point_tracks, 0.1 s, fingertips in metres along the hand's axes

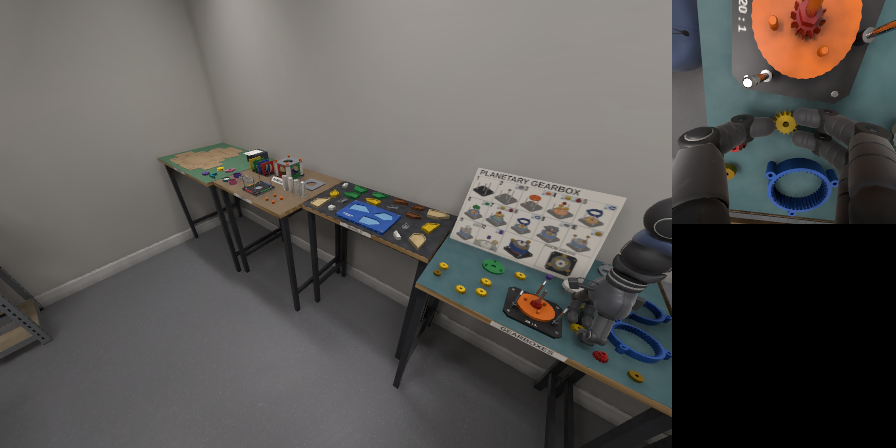R 662 286 651, 0 83 55, 54 -47 70, 20, tips 0 -22 159, 15 21 161, -15 21 161. Base. Camera 615, -1 -83 -56
0: (606.1, 299.1, 0.585)
1: (579.9, 334.0, 0.637)
2: (577.3, 322.6, 0.665)
3 thumb: (0.000, -0.022, 0.159)
4 index: (0.015, 0.021, 0.161)
5 middle: (-0.015, 0.021, 0.161)
base: (0.000, 0.000, 0.000)

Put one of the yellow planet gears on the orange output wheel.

0: (606.8, 298.8, 0.584)
1: (580.4, 333.3, 0.637)
2: (578.0, 322.7, 0.663)
3 thumb: (0.000, -0.021, 0.157)
4 index: (0.015, 0.019, 0.159)
5 middle: (-0.015, 0.019, 0.159)
